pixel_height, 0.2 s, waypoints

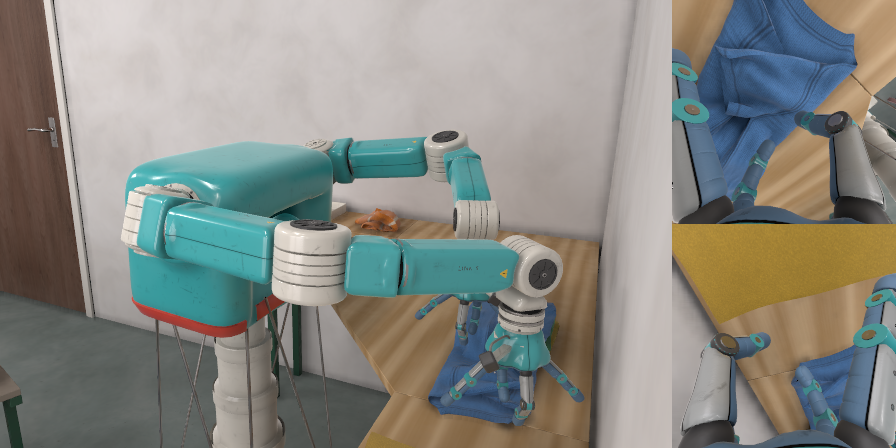R 252 470 687, -1 100 -1, -5 0 100, 40, tips 0 -27 123, 95 0 110, 0 26 123, -96 0 108. L 242 470 908, 1 100 -1, -51 0 -86, 33, tips 0 23 123, 96 0 109, 0 -23 123, -96 0 108. Base. Camera 564, 0 28 96, 100 0 0

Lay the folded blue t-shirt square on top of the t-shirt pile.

R518401090499495500501t500500500i502500498m500500500r499500500 L449335093501485501504t500503500i500500500m500498500r500500500 B500500500
